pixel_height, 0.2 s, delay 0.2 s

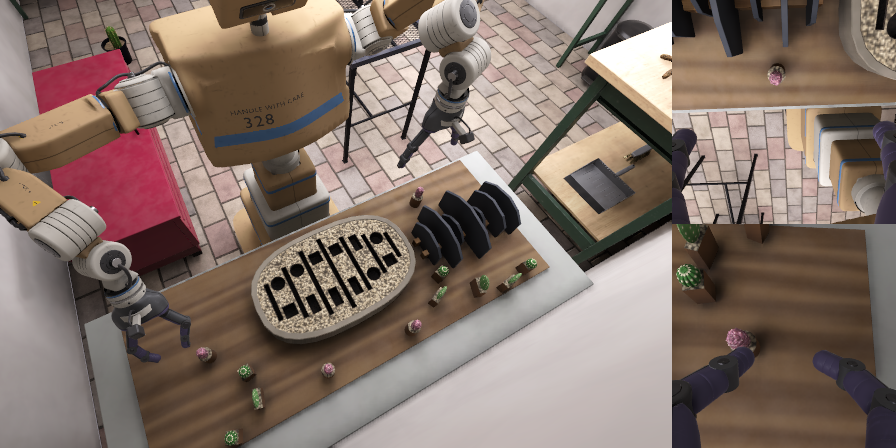R -319 753 101, 26 83 -50, -89 0 -46, 43, tips 0 -30 146, 0 29 147. L 233 635 524, 0 100 0, -89 0 -46, 126, tips 0 75 146, 0 -74 147. Base. Camera 872, 2 89 46, 100 -3 0

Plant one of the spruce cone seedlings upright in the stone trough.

R193347115501500499501i500500500 L428150237 B500500500
